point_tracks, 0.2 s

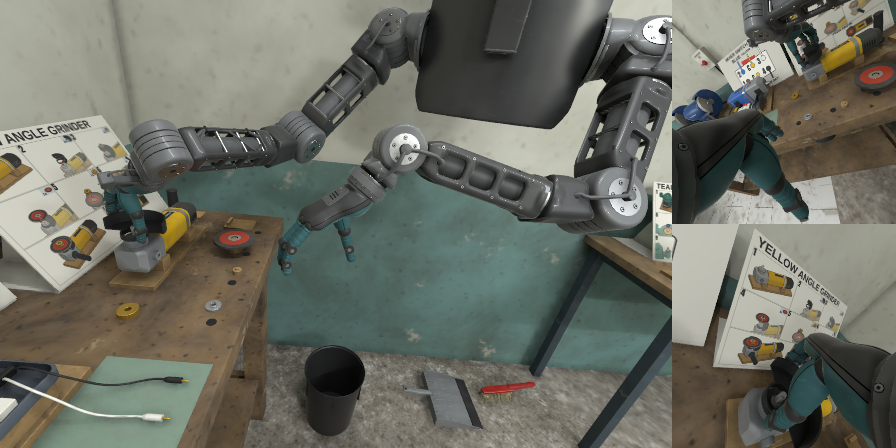R -411 3 616, -25 83 49, -79 -47 40, 76, tips 14 1 125, 21 92 126, 4 92 125, -13 89 122. L -29 59 536, -10 90 43, 95 -4 31, 96, tips 15 12 123, 21 -106 124, 4 -106 125, -13 -107 122. Base. Camera 427, 10 -90 -43
0: (121.2, 168.5, 0.557)
1: (139.9, 236.2, 0.597)
2: (114.5, 213.2, 0.635)
3: (0.014, 0.001, 0.125)
4: (0.021, 0.092, 0.126)
5: (0.004, 0.092, 0.125)
6: (-0.013, 0.089, 0.122)
10: (324.0, 191.5, 0.484)
11: (349.7, 254.9, 0.553)
12: (284.3, 259.9, 0.518)
13: (0.015, 0.012, 0.123)
14: (0.021, -0.106, 0.124)
15: (0.004, -0.106, 0.125)
16: (-0.013, -0.107, 0.122)
base: (0.000, 0.000, 0.000)

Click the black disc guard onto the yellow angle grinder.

0: (122.1, 173.4, 0.560)
1: (138.6, 238.4, 0.604)
2: (117.3, 218.9, 0.636)
3: (0.015, 0.021, 0.125)
4: (0.021, 0.082, 0.126)
5: (0.004, 0.086, 0.125)
6: (-0.012, 0.086, 0.122)
10: (323.8, 191.5, 0.484)
11: (349.5, 254.9, 0.553)
12: (284.1, 259.9, 0.518)
